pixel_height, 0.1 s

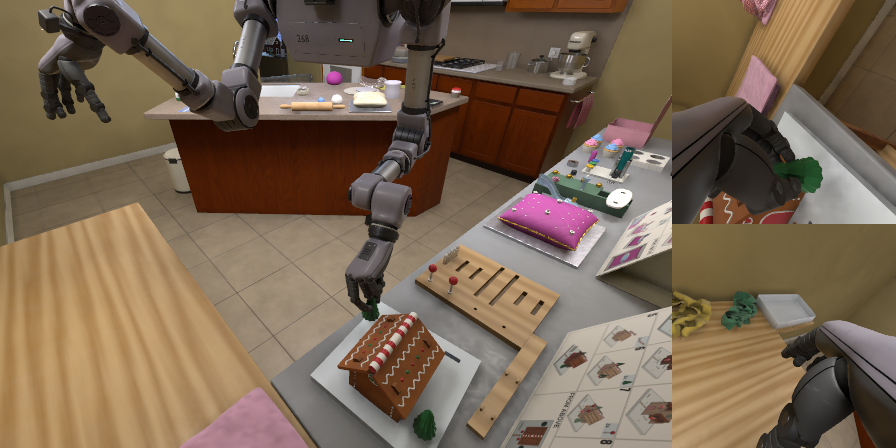R -492 172 620, -3 100 -9, -96 0 27, 96, tips 15 -12 123, 26 105 124, 5 106 125, -16 106 122, -40 102 103. L 69 534 471, 23 92 -31, 81 -1 59, 14, tips 15 -32 124, 22 -62 125, 5 -60 126, -12 -43 56, -28 -40 51. Base. Camera 630, -1 57 82, 100 1 0

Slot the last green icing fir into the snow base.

R079113458500500500500 L361312090500509500486t501484494i499508497m500510496r500500500l500501500 B500500500
